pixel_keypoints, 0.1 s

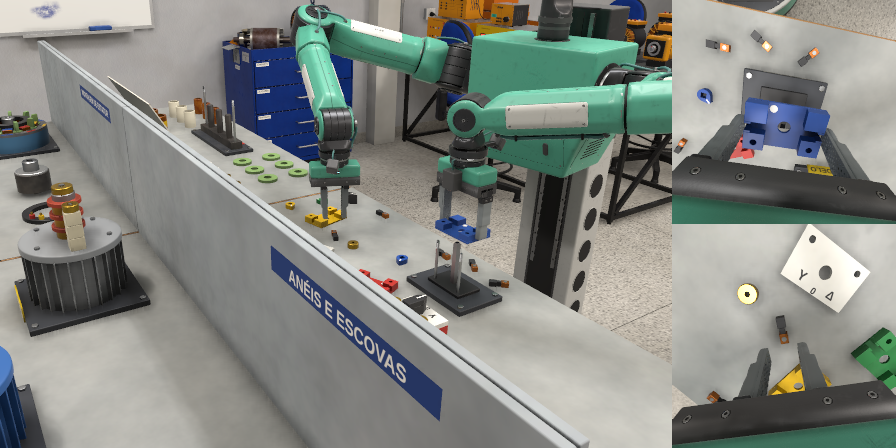R -4 -27 1457, 0 91 40, -99 5 -13, 32. L 240 -1 1190, 1 92 39, 52 33 -78, 89. Base. Camera 622, 1 -91 -40

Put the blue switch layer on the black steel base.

R497409501507482501485483501 L623416500639519504604493497 B500500500
